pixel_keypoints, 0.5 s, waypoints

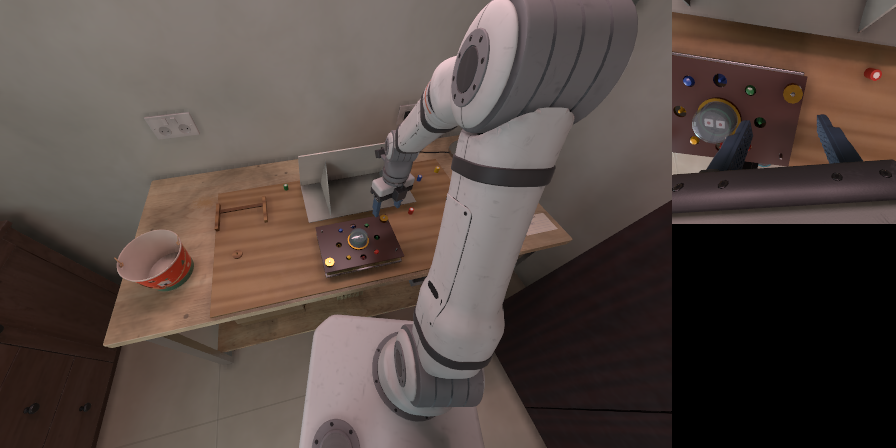R 157 -50 753, 0 60 80, 89 -36 27, 68. Base. Head 5 54. Camera 1543, 0 -59 -81

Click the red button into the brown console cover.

R587429654566472640587460633 B500500500 E500500
